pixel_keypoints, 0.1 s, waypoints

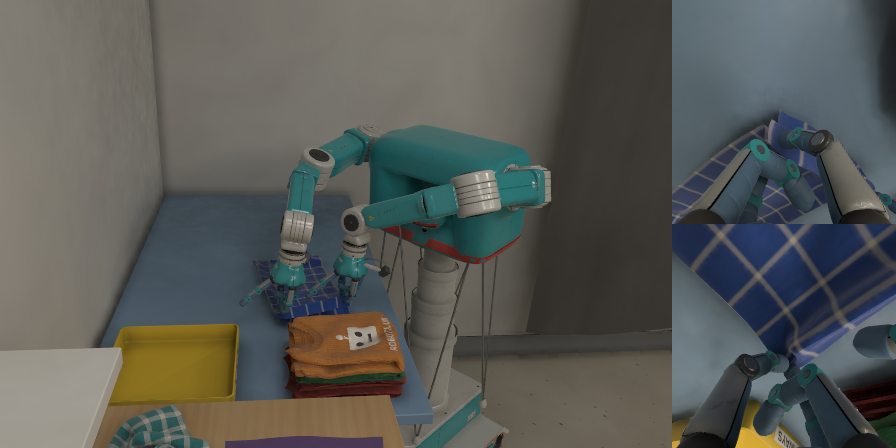R -130 203 1436, -20 92 34, 35 39 -85, 0, tips 0 -4 121, -17 0 79, 0 9 123, -98 0 106. L 22 189 1490, -15 93 34, 34 37 -86, 0, tips 0 3 120, -17 0 79, 0 -10 124, -98 0 106. Base. Camera 786, 4 -92 -38

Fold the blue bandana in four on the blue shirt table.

R454557500444620500446627500t500502498i500500501m500492496r500500500 L516546500509613500507608500t500496498i500500500m500509496r500500500 B499500499
